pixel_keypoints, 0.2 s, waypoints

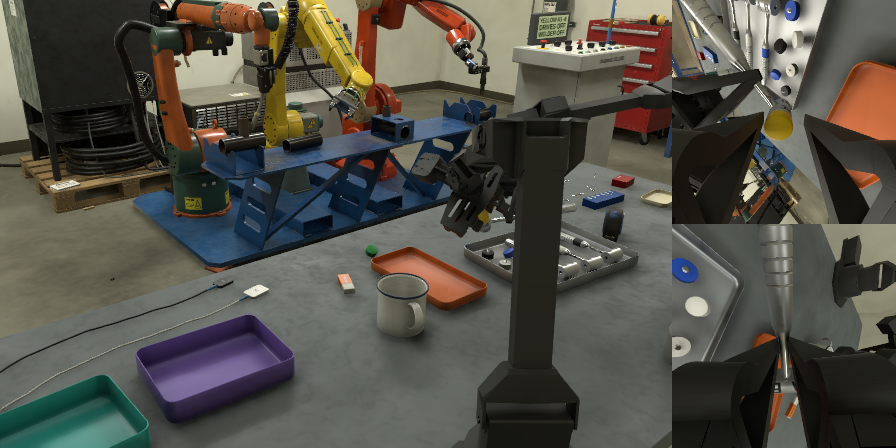R 323 -14 1177, -18 90 -39, -30 -43 -85, 7. L 269 -12 1155, 32 40 86, -55 81 -17, 37. Camera 582, 1 -92 -39

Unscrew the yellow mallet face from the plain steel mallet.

R674406500670491497669484503 L635445500630501505656476495
